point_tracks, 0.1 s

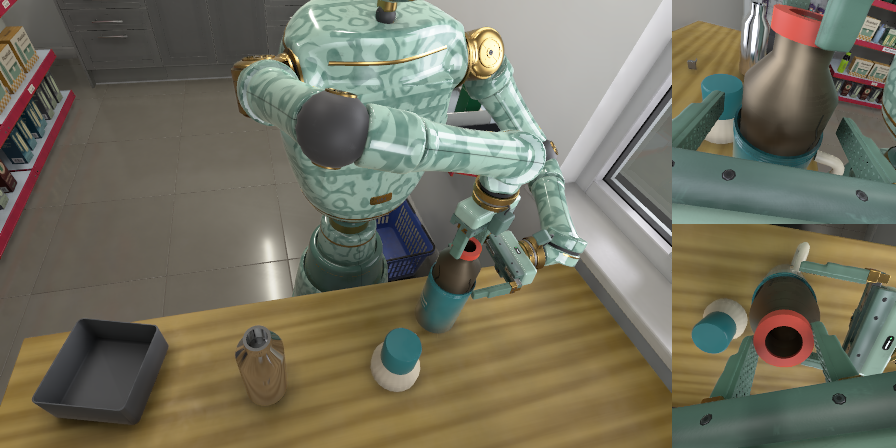R 251 40 730, -6 68 73, 83 -37 41, 52. L 268 93 792, -97 23 -3, -19 -73 66, 110. Base. Camera 817, 5 -68 -73
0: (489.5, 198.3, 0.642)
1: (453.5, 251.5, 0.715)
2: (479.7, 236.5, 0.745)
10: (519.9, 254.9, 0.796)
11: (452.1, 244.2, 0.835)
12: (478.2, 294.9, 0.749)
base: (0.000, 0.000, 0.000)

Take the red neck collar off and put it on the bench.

0: (489.5, 198.0, 0.641)
1: (455.4, 250.2, 0.716)
2: (478.0, 237.3, 0.742)
10: (509.0, 256.5, 0.792)
11: (441.3, 245.4, 0.830)
12: (466.3, 296.6, 0.745)
